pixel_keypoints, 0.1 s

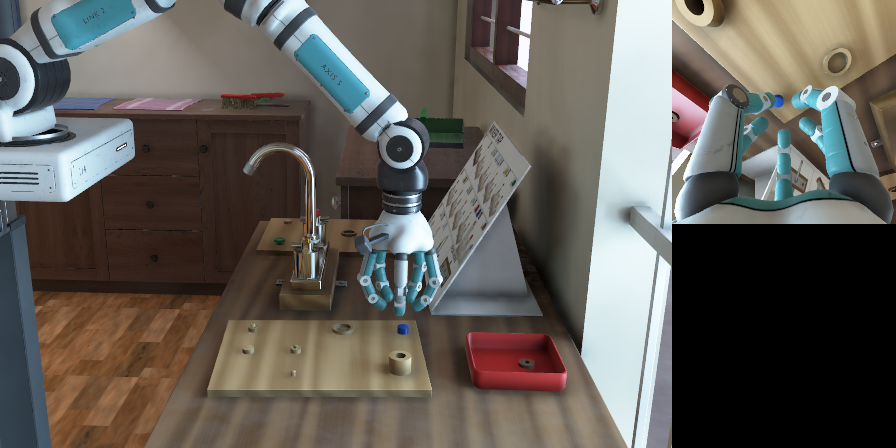R 100 120 1245, 0 95 31, 6 -30 95, 42, tips 0 -29 146, 28 -9 146, 17 23 146, -17 24 147, -27 -9 146. Base. Camera 1352, 0 -95 -30

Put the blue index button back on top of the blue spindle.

R569512496568631493566606497t500500500i500500500m500501500r500500500l500500500 B500500500
